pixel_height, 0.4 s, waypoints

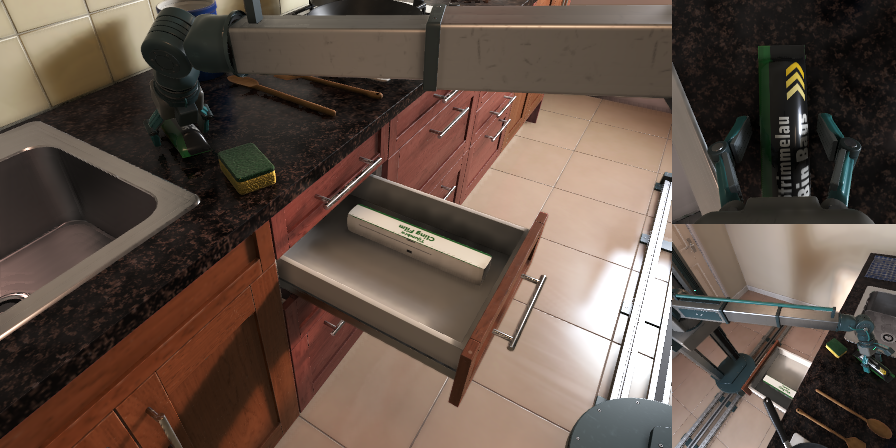R -299 406 750, -29 85 45, 84 0 54, 76. Base. Camera 714, -2 65 76, 100 3 0

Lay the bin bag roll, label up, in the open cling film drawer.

R179131309500500500463
